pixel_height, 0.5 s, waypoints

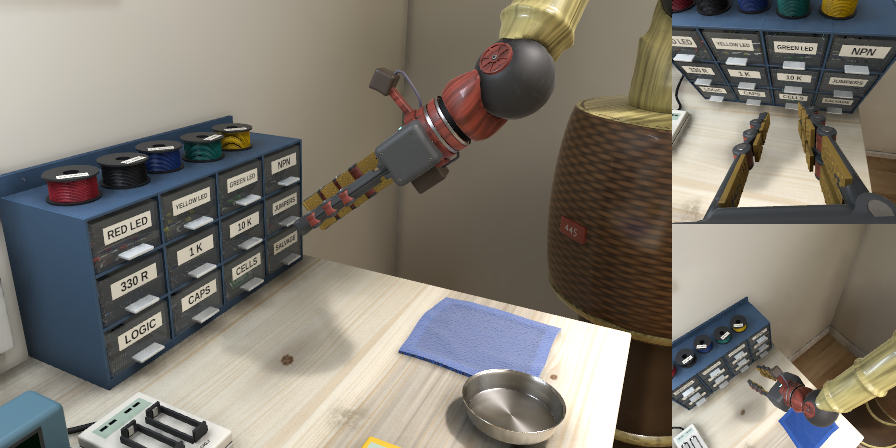R -20 256 698, -73 63 25, 33 0 94, 39. Camera 404, 0 36 93, 100 -1 0

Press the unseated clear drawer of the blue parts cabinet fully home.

R334202166500500499567
